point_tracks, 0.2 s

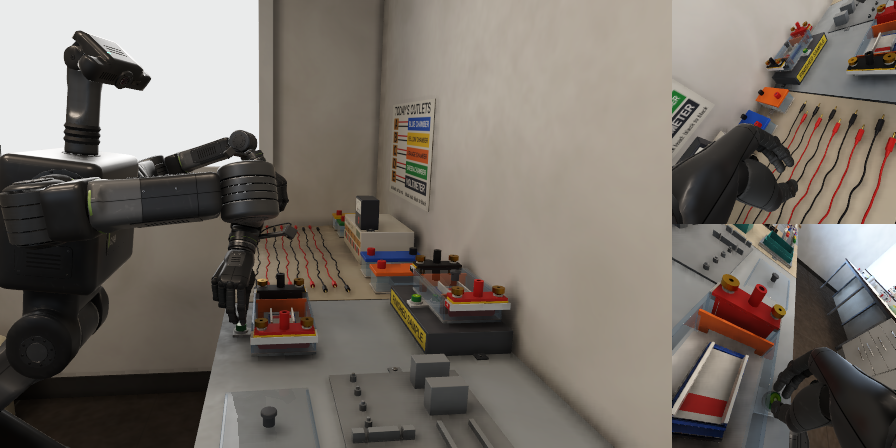R -201 195 1056, -2 98 19, -13 19 -97, 9, tips 15 35 124, 24 60 125, 6 59 125, -10 41 64, -21 39 58. L -194 -43 1491, -2 98 20, -92 -10 37, 16, tips 15 -31 125, 24 -62 126, 6 -62 125, -10 -41 66, -21 -39 59. Base. Camera 442, 3 -98 -19
0: (239.4, 260.4, 1.033)
1: (242.2, 312.6, 1.070)
2: (237.8, 317.7, 1.042)
3: (0.015, 0.035, 0.124)
4: (0.024, 0.060, 0.125)
5: (0.006, 0.059, 0.125)
6: (-0.010, 0.041, 0.064)
7: (-0.021, 0.039, 0.058)
10: (270.0, 168.4, 1.467)
11: (265.0, 208.0, 1.497)
12: (275.4, 209.1, 1.484)
13: (0.015, -0.031, 0.125)
14: (0.024, -0.062, 0.126)
15: (0.006, -0.062, 0.125)
16: (-0.010, -0.041, 0.066)
17: (-0.021, -0.039, 0.059)
base: (0.000, 0.000, 0.000)

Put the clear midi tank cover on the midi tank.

0: (239.5, 259.4, 1.032)
1: (242.5, 311.5, 1.071)
2: (237.9, 316.9, 1.040)
3: (0.015, 0.031, 0.124)
4: (0.024, 0.062, 0.125)
5: (0.006, 0.063, 0.125)
6: (-0.010, 0.041, 0.066)
7: (-0.021, 0.039, 0.059)
10: (270.0, 168.4, 1.467)
11: (265.0, 208.1, 1.497)
12: (275.4, 209.1, 1.484)
13: (0.015, -0.032, 0.125)
14: (0.024, -0.061, 0.126)
